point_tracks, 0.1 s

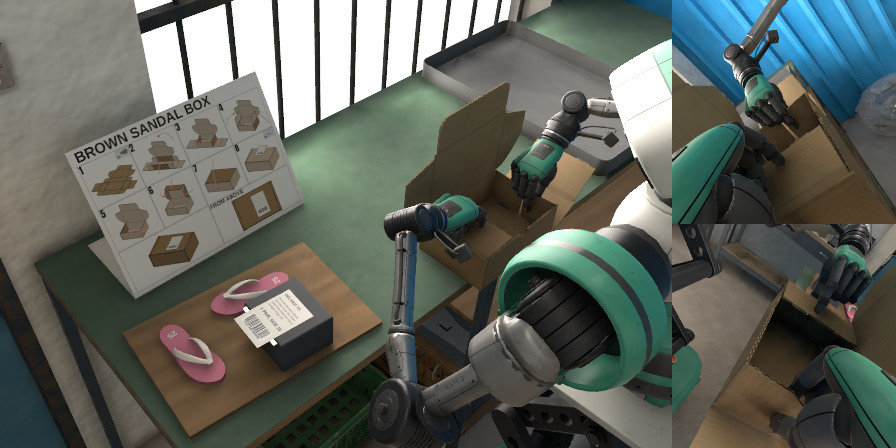R 410 -40 1509, -9 84 54, -75 30 -59, 0, tips 15 43 123, 17 54 125, 6 45 63, -10 43 56, -22 42 50. L 254 26 1379, 27 49 83, -67 71 -20, 44, tips 15 -7 124, 15 -87 126, 6 -44 74, -10 -40 66, -21 -39 60. Base. Camera 1867, 1 -73 -69
0: (543.0, 153.5, 1.444)
1: (531.9, 202.8, 1.515)
2: (526.3, 205.5, 1.503)
3: (0.015, 0.043, 0.123)
4: (0.017, 0.054, 0.125)
5: (0.006, 0.045, 0.063)
6: (-0.010, 0.043, 0.056)
7: (-0.022, 0.042, 0.050)
10: (458.7, 205.2, 1.279)
11: (455.8, 248.6, 1.372)
12: (477.0, 224.8, 1.385)
13: (0.015, -0.007, 0.124)
14: (0.015, -0.087, 0.126)
15: (0.006, -0.044, 0.074)
16: (-0.010, -0.040, 0.066)
17: (-0.021, -0.039, 0.060)
base: (0.000, 0.000, 0.000)

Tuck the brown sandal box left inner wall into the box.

0: (542.1, 156.2, 1.450)
1: (532.1, 205.7, 1.519)
2: (526.5, 208.4, 1.507)
3: (0.028, 0.073, 0.106)
4: (0.023, 0.023, 0.108)
5: (0.006, 0.045, 0.062)
6: (-0.010, 0.043, 0.055)
7: (-0.022, 0.042, 0.051)
10: (466.0, 199.4, 1.291)
11: (455.8, 248.7, 1.374)
12: (477.3, 228.3, 1.396)
14: (0.016, -0.087, 0.126)
15: (0.006, -0.043, 0.074)
